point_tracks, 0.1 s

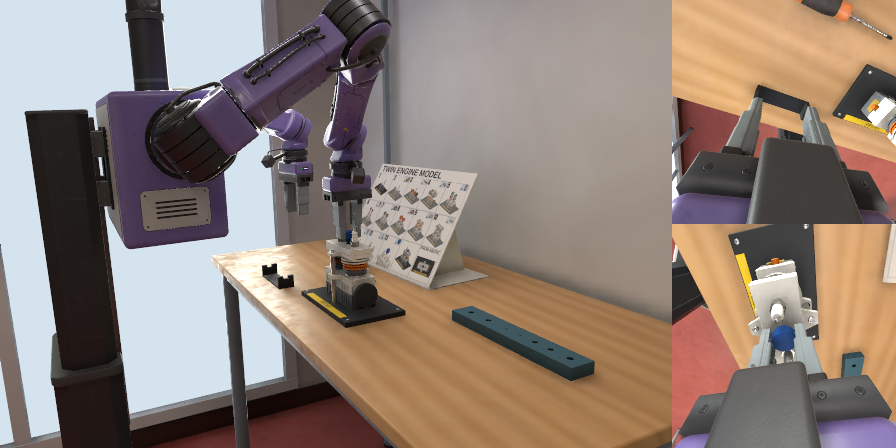R 27 18 1201, 4 98 19, 90 -12 41, 26. L -101 -40 1445, 4 98 20, 58 14 -81, 50. Base. Camera 416, -4 -98 -19
0: (345.5, 176.0, 1.178)
1: (337.9, 232.5, 1.192)
2: (356.9, 229.9, 1.211)
10: (293.9, 161.6, 1.421)
11: (303.4, 209.3, 1.416)
12: (289.4, 206.2, 1.473)
base: (0.000, 0.000, 0.000)

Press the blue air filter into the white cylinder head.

0: (345.7, 178.9, 1.179)
1: (343.4, 234.5, 1.198)
2: (351.8, 233.3, 1.207)
10: (293.8, 161.6, 1.421)
11: (303.4, 209.3, 1.416)
12: (289.3, 206.2, 1.473)
